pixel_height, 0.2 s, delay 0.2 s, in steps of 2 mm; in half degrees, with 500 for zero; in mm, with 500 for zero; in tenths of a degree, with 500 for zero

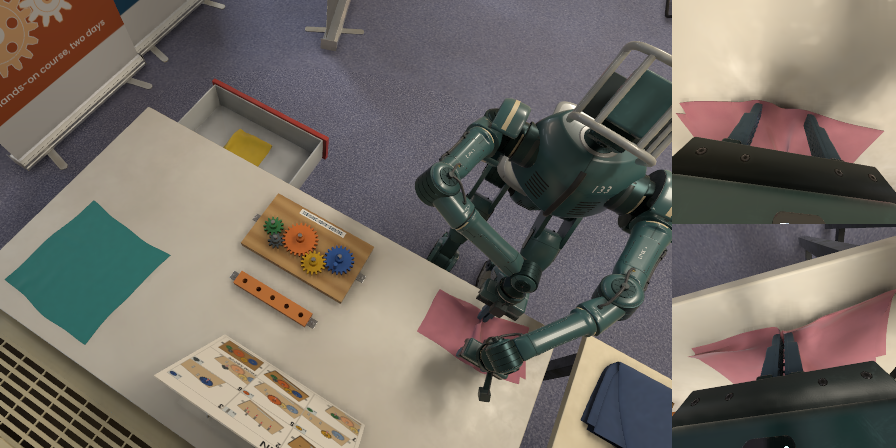R 470 1138 274, -16 96 -23, 86 2 -52, 4. L 422 1140 158, 3 100 9, -86 -2 51, 60. Base. Camera 1955, 5 90 43, 100 -6 0

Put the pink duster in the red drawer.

R483315407500500500501 L472360408500500500503 B500500500
